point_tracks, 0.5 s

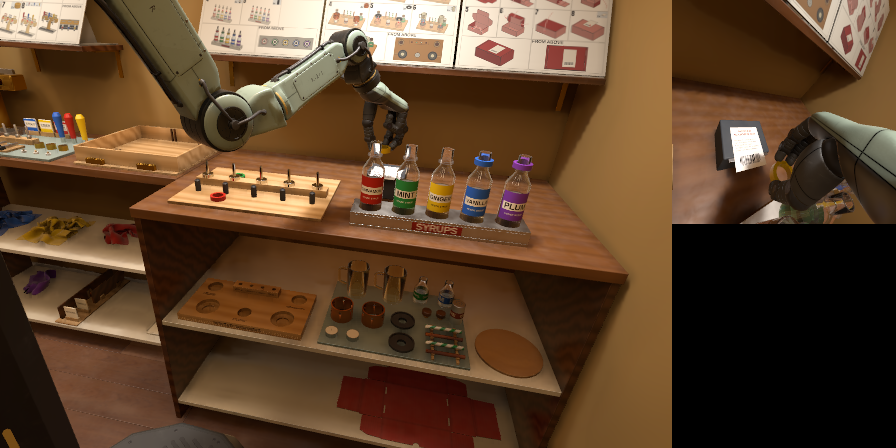R 119 -211 999, -2 88 47, 87 -21 44, 32, tips 20 30 149, 31 78 150, 8 84 150, -14 52 67. Base. Camera 439, 4 -89 -45
0: (384.1, 94.7, 0.943)
1: (372.2, 143.6, 0.988)
2: (388.4, 141.3, 1.010)
3: (0.020, 0.030, 0.149)
4: (0.031, 0.078, 0.150)
5: (0.008, 0.084, 0.150)
6: (-0.014, 0.052, 0.067)
base: (0.000, 0.000, 0.000)

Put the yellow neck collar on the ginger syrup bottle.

0: (426.5, 70.1, 0.858)
1: (414.0, 124.7, 0.904)
2: (426.0, 123.3, 0.920)
3: (0.021, 0.043, 0.146)
4: (0.030, 0.074, 0.149)
5: (0.008, 0.076, 0.148)
